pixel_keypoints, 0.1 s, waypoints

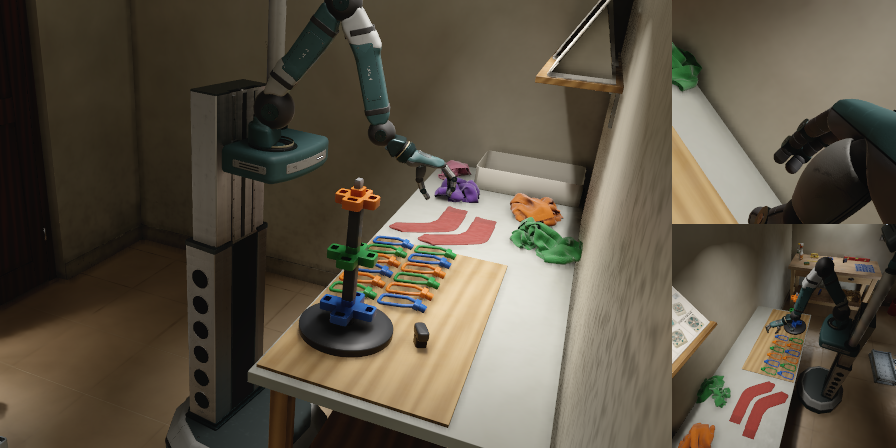R 288 -88 1789, 25 93 28, 96 -22 -16, 45, tips 15 16 124, 21 77 126, 4 77 125. Base. Camera 1727, 7 -92 -39

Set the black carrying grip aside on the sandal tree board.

R587436483586504464611494467t500500500i500500500m500500500 B500500501
